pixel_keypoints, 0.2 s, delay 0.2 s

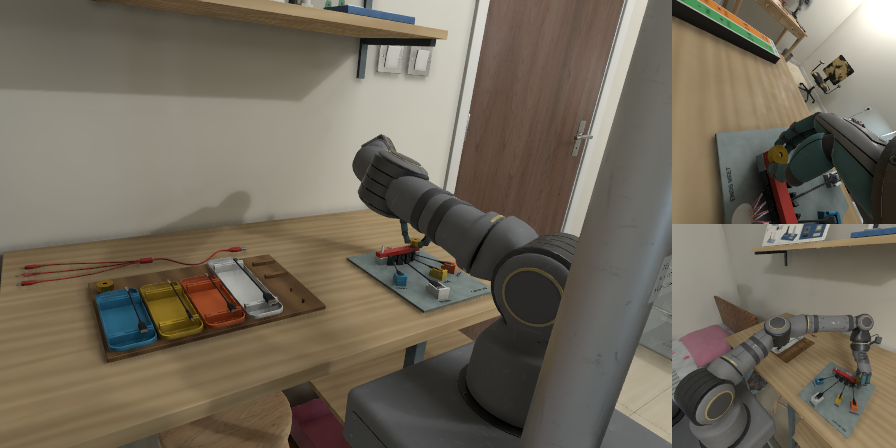R 179 37 1021, -9 94 34, 93 20 -30, 19, tips 11 24 104, 20 56 105, 5 56 105. Base. Camera 409, 9 -94 -33

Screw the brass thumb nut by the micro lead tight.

R586447500572520500582524499t503508498i499496499m500495498 B500500500
